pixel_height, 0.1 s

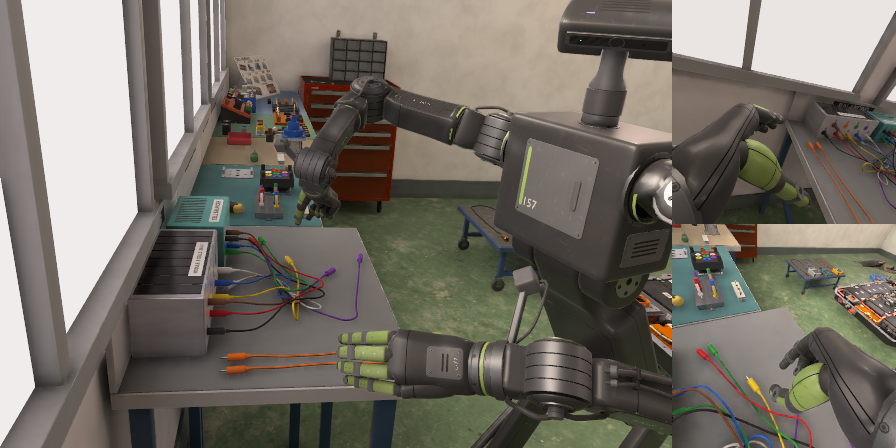R -46 460 1216, -36 89 27, 60 -1 80, 13, tips 15 27 124, 15 67 125, 6 43 74, -10 40 66, -22 39 60. L 91 412 620, -34 53 77, 94 23 26, 96, tips 15 12 123, 21 -106 124, 4 -106 125, -13 -107 122, -28 -104 102. Base. Camera 602, 2 36 93, 100 -6 0

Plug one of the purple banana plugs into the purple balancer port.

R311217140500514500500t500500500i500500500m500500499r500500500l501500499 L385347191500500500500 B500500500
